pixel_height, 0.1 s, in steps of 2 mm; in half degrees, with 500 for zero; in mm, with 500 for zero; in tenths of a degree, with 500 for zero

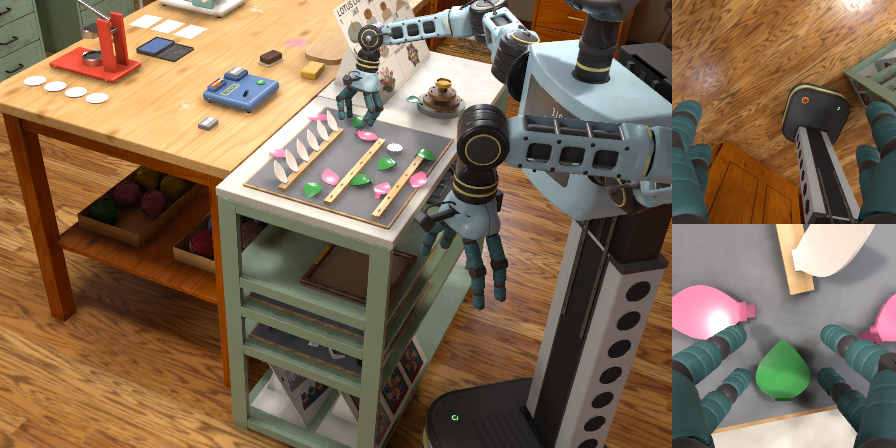R 84 1024 1889, -16 97 -19, -79 -1 61, 52, tips 19 -34 131, 19 34 131, -19 34 131, -19 -34 131. L 203 729 896, 0 100 0, -48 0 88, 112, tips 19 66 131, 19 -66 131, -19 -66 131, -19 66 131. Base. Camera 1918, 2 59 81, 100 -3 0

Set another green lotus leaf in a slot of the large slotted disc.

R356117447500500500490t500505500i500495500m500495500r500505500 L461268595 B500500500
